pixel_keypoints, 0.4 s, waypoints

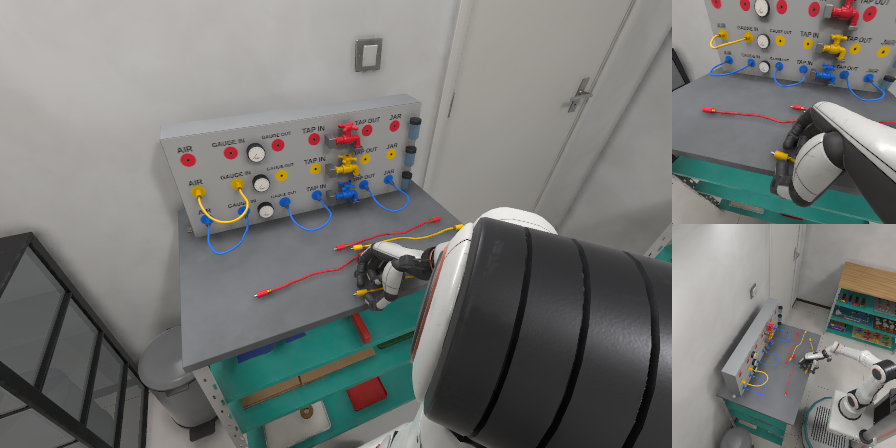R 62 164 738, -48 76 44, -27 -61 75, 10, tips 24 44 154, 25 90 156, 9 62 105, -14 57 93, -31 56 84. Base. Head -23 38. Camera 586, 0 -78 -62

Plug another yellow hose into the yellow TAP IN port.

R553551503526610506523599499t500504501i501493500m500500500l500500500 B500500500
